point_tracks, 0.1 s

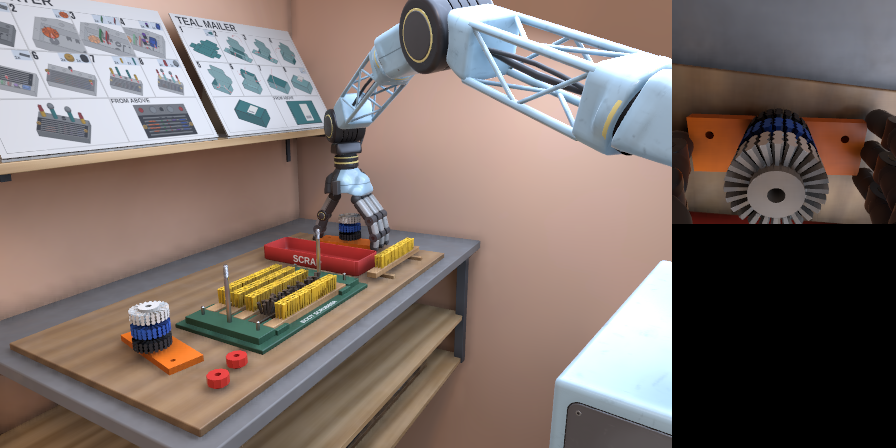R 35 32 1285, 5 97 24, 88 7 -47, 151, tips 0 -94 175, 30 80 178, 0 80 178, -30 80 178. Camera 376, -2 -97 -24
0: (346.7, 188.9, 1.255)
1: (319.7, 233.1, 1.325)
2: (380.4, 238.6, 1.244)
3: (0.000, -0.094, 0.175)
4: (0.030, 0.080, 0.178)
5: (0.000, 0.080, 0.178)
6: (-0.030, 0.080, 0.178)

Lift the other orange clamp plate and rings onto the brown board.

0: (346.7, 191.4, 1.257)
1: (322.1, 235.6, 1.323)
2: (377.5, 240.8, 1.249)
3: (0.000, -0.079, 0.180)
4: (0.030, 0.070, 0.180)
5: (0.000, 0.071, 0.180)
6: (-0.030, 0.072, 0.180)
